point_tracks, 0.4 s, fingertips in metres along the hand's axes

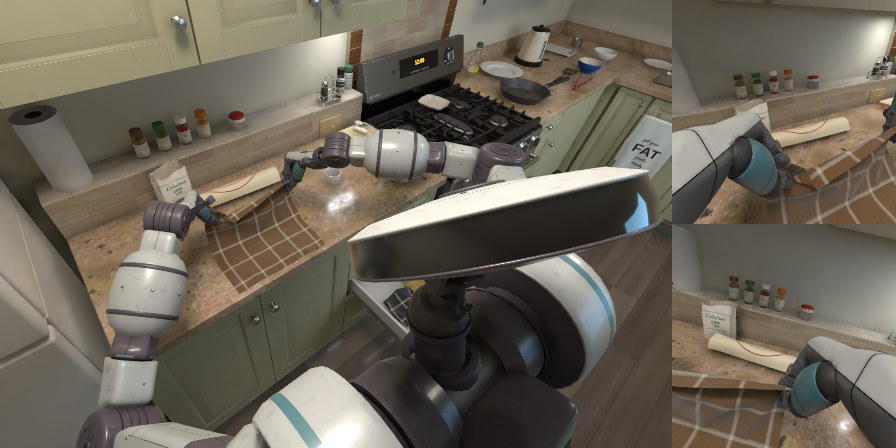R -161 -129 1190, -38 72 57, -55 -68 48, 0, tips 20 53 153, 31 64 155, 5 61 153. L -372 -18 1062, 29 37 88, 57 68 -47, 0, tips 21 -48 154, 31 -62 155, 9 -60 154. Base. Camera 1796, 4 -71 -71
0: (299.0, 155.1, 1.121)
1: (288.8, 186.6, 1.185)
2: (285.9, 182.9, 1.195)
3 thumb: (0.020, 0.053, 0.153)
4 index: (0.031, 0.064, 0.155)
5 middle: (0.005, 0.061, 0.153)
10: (185.2, 199.7, 0.956)
11: (212.9, 219.1, 1.057)
12: (210.2, 214.7, 1.066)
13 thumb: (0.021, -0.048, 0.154)
14 index: (0.031, -0.062, 0.155)
15 middle: (0.009, -0.060, 0.154)
base: (0.000, 0.000, 0.000)

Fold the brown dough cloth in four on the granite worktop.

0: (294.9, 161.6, 1.165)
1: (284.8, 191.0, 1.231)
2: (282.1, 187.3, 1.240)
3 thumb: (0.026, 0.088, 0.136)
4 index: (0.028, 0.037, 0.143)
5 middle: (0.007, 0.051, 0.148)
10: (185.3, 205.1, 1.000)
11: (211.5, 222.6, 1.103)
12: (208.9, 218.3, 1.112)
13 thumb: (0.026, -0.085, 0.137)
14 index: (0.028, -0.037, 0.143)
15 middle: (0.007, -0.048, 0.148)
